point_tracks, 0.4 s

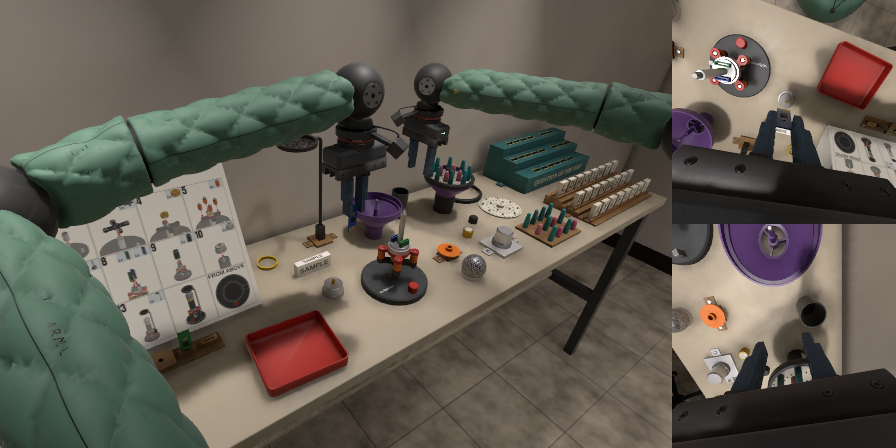R 216 -149 1020, -4 84 53, -58 -45 67, 44. L 33 -32 736, 0 87 48, -79 29 -53, 19. Camera 587, 4 -84 -54
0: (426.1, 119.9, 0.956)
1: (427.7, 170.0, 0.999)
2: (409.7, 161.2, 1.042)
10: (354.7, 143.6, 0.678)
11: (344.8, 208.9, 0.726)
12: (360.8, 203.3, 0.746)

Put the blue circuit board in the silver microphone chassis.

0: (426.3, 120.0, 0.957)
1: (428.0, 170.1, 0.999)
2: (409.9, 161.3, 1.042)
10: (402.8, 140.1, 0.729)
11: (394.9, 200.2, 0.781)
12: (401.8, 197.5, 0.792)
